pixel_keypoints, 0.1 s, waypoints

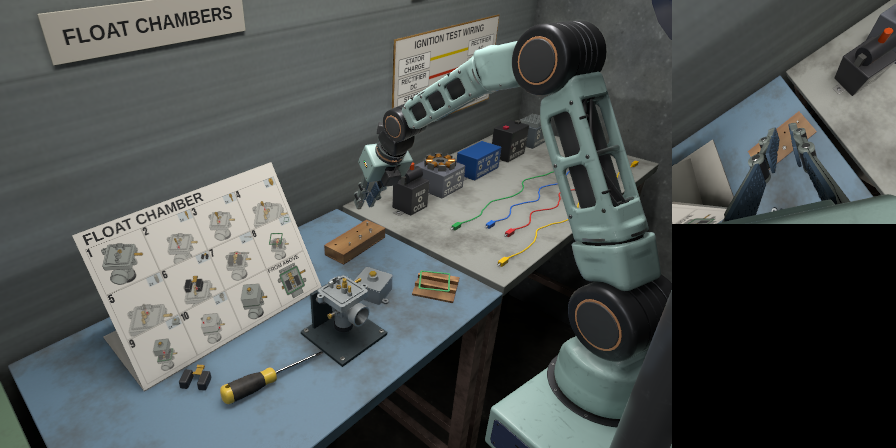R 72 -59 1234, -23 51 83, 92 -17 36, 20. Base. Camera 719, -3 -86 -52

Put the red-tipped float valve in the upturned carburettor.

R545442554523482551537475552 B500499500
